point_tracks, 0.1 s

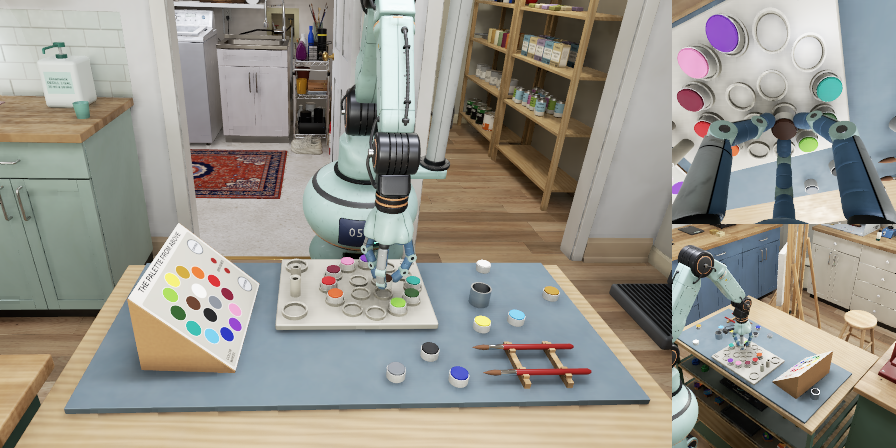R 96 103 951, -3 89 45, 68 35 -64, 25, tips 0 -20 147, 18 10 146, -18 10 147. Base. Camera 591, 3 -89 -45
0: (388.5, 221.1, 0.897)
1: (375.3, 271.0, 0.966)
2: (392.5, 280.6, 0.937)
3: (0.000, -0.020, 0.147)
4: (0.018, 0.010, 0.146)
5: (-0.018, 0.010, 0.147)
base: (0.000, 0.000, 0.000)

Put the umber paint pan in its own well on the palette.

0: (388.4, 222.6, 0.898)
1: (378.0, 274.0, 0.962)
2: (389.5, 280.5, 0.942)
3: (0.000, -0.007, 0.141)
4: (0.002, 0.001, 0.138)
5: (-0.001, 0.000, 0.138)
